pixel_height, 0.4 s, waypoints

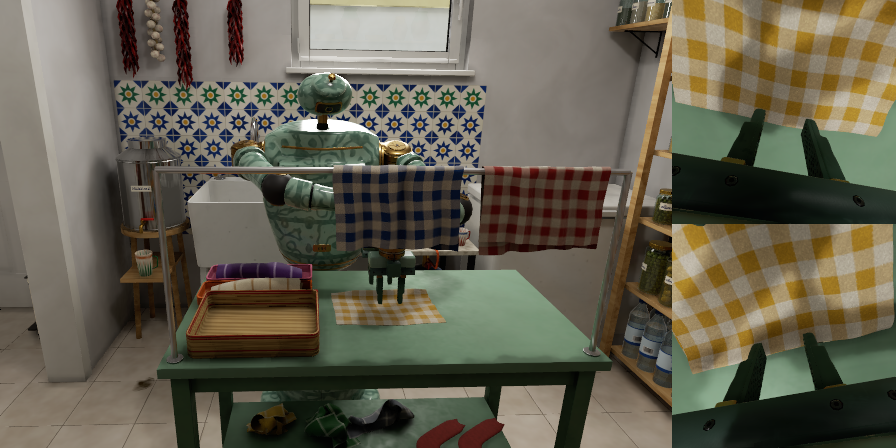R 132 537 1195, -1 100 0, -100 -1 -5, 40. L 145 534 1074, 1 100 1, 100 -1 5, 40. Base. Camera 596, 0 30 95, 100 -2 0

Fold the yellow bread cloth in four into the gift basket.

R381291019500500500500 L389312019500500500500 B500500500
